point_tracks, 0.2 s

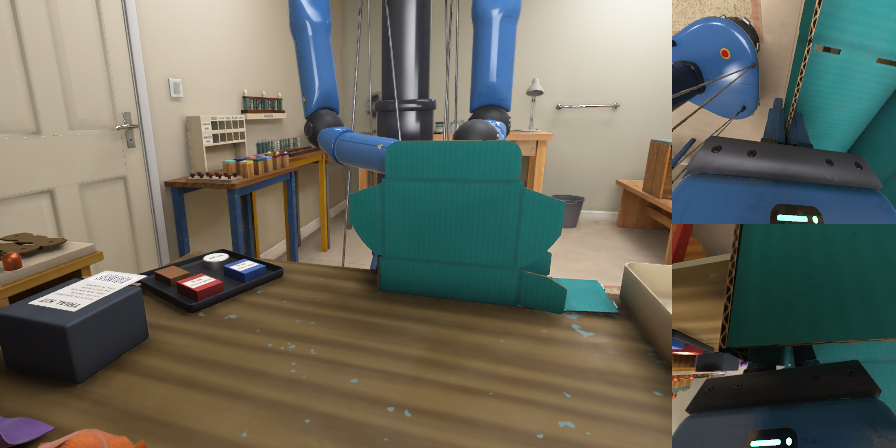R 85 75 704, -27 88 -38, 94 15 -30, 25. L 240 73 762, 0 97 25, -33 24 -91, 7. Base. Camera 288, -2 -97 -26
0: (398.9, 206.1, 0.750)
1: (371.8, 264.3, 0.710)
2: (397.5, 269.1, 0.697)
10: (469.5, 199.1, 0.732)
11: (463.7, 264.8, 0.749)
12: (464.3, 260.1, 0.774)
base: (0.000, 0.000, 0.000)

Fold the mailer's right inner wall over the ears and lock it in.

0: (397.3, 207.5, 0.750)
1: (375.7, 267.2, 0.709)
2: (393.5, 270.0, 0.699)
10: (468.1, 199.8, 0.732)
11: (463.7, 264.8, 0.754)
12: (464.3, 261.1, 0.772)
